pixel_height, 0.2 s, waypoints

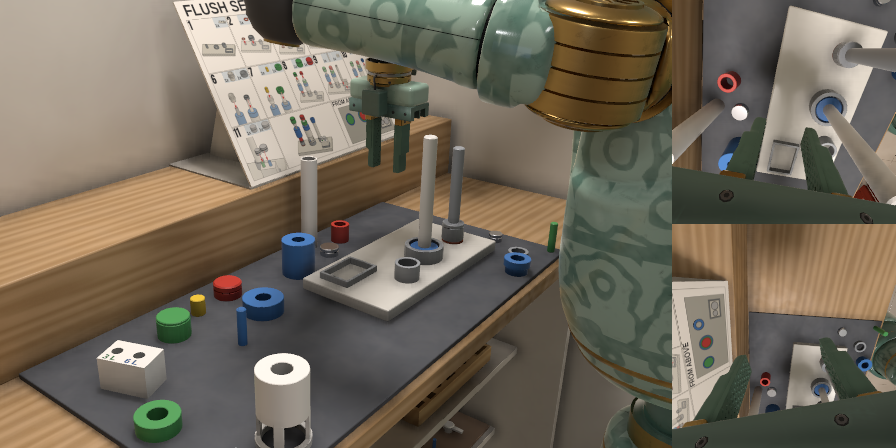R 183 185 1251, 0 100 0, 93 0 -36, 68. L 79 318 1034, 1 100 0, 77 -1 -64, 36. Base. Camera 483, 0 38 93, 100 -1 0

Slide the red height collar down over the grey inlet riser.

R440049298500498500500 L382164158500480500499 B500500500
